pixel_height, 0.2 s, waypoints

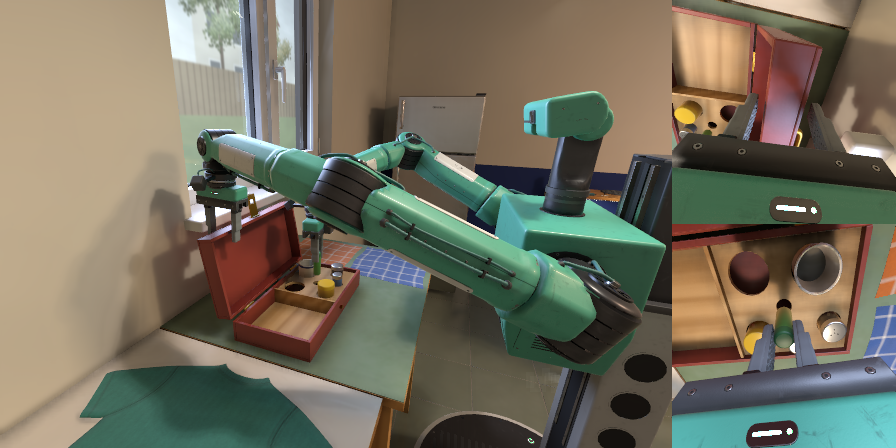R -46 384 859, 1 100 -1, 28 0 96, 21. L -264 273 729, -4 100 1, -94 -5 34, 58. Base. Camera 516, 1 31 95, 100 -2 0

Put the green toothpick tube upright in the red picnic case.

R317260116500500500490 L223233243 B500500500
